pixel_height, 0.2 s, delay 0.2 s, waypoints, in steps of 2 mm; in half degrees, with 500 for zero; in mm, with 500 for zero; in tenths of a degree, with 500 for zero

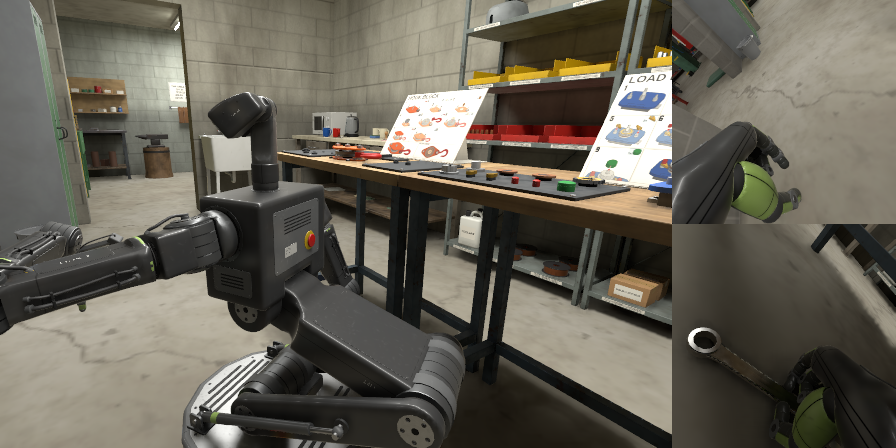R 55 1000 1282, 0 100 0, 23 0 97, 5, tips 18 33 105, 18 63 107, 6 44 65, -10 41 58, -21 40 52. L -630 433 830, 0 100 1, 61 0 -79, 15, tips 15 -26 125, 15 -67 125, 7 -44 74, -10 -41 66, -21 -39 60. Base. Camera 996, 0 26 96, 100 -1 0

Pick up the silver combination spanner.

R346376000500501499495t501507497i501493497m500501498r499501498l500500500 L080301282500500500499t501500500i500500500m500500500r500500500l500500500 B500500501
